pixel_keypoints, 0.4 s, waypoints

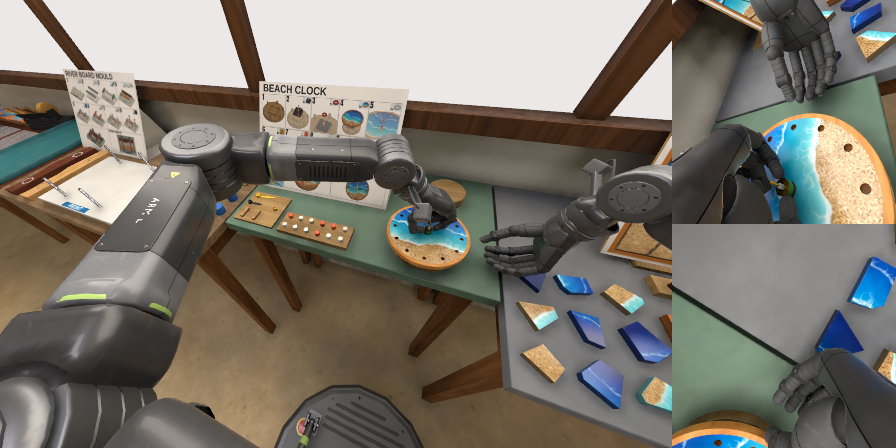R 333 46 490, -71 12 70, 55 71 44, 21, tips 15 29 124, 21 65 126, 4 65 126, -12 65 122, -27 67 109. L 213 17 529, 6 65 76, -99 15 -5, 9, tips 18 -30 107, 18 -65 108, 6 -44 74, -10 -40 66, -21 -39 59. Base. Camera 1253, -7 -65 -75

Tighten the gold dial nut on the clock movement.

R730525501648520498654541504t500500500i500500500m500500500r500500500l500500500 L603451502585517486592503515t500500500i500501500m500500500r500500500l500500500 B500500500
